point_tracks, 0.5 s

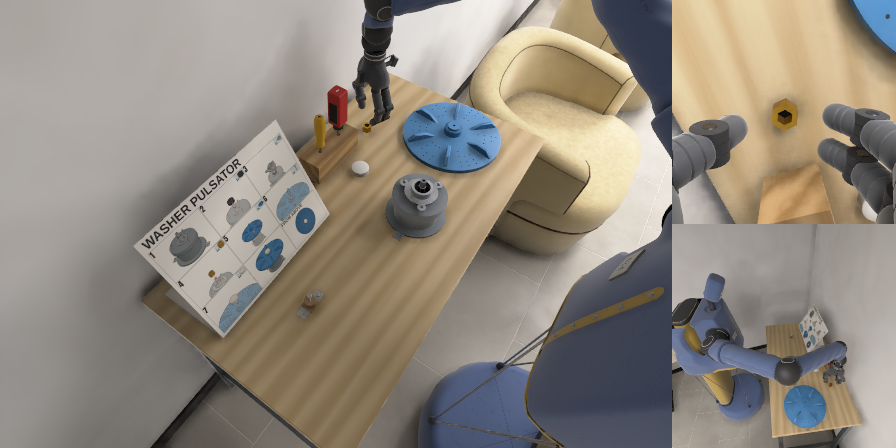R 103 -345 1286, -1 57 82, 54 69 -48, 57, tips 0 -40 176, 15 39 178, -15 39 178. Base. Camera 940, 0 -57 -82
0: (371.7, 75.8, 1.187)
1: (361.5, 102.6, 1.304)
2: (376.1, 116.8, 1.268)
3: (0.000, -0.040, 0.176)
4: (0.015, 0.039, 0.178)
5: (-0.015, 0.039, 0.178)
base: (0.000, 0.000, 0.000)

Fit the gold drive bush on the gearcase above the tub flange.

0: (369.0, 85.6, 1.212)
1: (360.5, 112.2, 1.326)
2: (372.0, 124.0, 1.296)
3: (0.000, -0.033, 0.177)
4: (0.015, 0.032, 0.178)
5: (-0.015, 0.031, 0.178)
